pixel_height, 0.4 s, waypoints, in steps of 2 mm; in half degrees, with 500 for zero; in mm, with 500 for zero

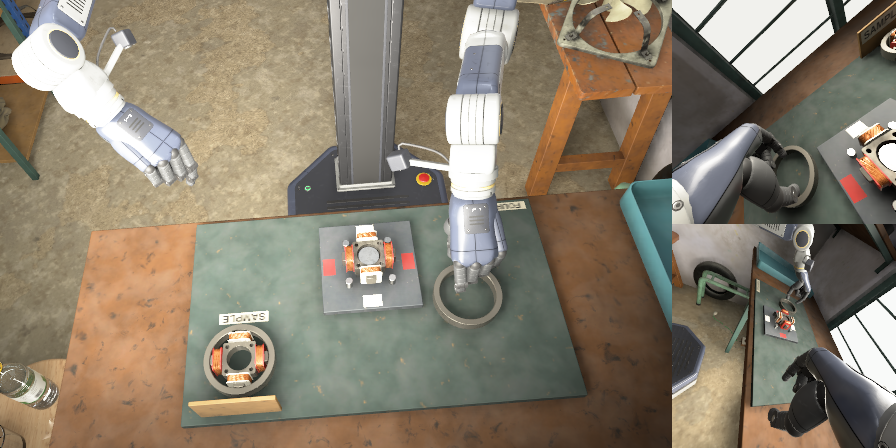R -288 686 525, 0 100 0, 90 0 -44, 27, tips 15 18 124, 14 76 125, 6 44 74, -10 40 66, -22 40 59. L 150 756 380, 0 100 0, -6 0 100, 27, tips 15 -18 124, 15 -76 125, 7 -43 74, -10 -40 66, -22 -39 59. Camera 1644, -4 85 52, 100 4 0

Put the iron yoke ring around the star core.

R173172479500500500499t500500500i500500500m500500500r500501499l500500500 L466275438499499501501t499500500i500500500m500500500r500500500l501500499
